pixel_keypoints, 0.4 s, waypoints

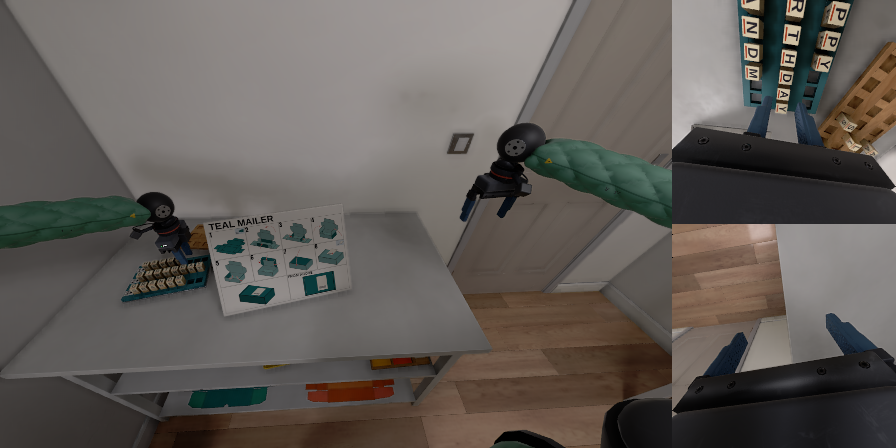R 430 -27 655, 0 78 63, -99 9 -12, 110. L -522 113 780, 0 78 63, -15 -62 77, 33. Base. Camera 1474, 0 -78 -63

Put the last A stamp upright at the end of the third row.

R664429502665482502625488502 L367467651382499635375511641 B500500500
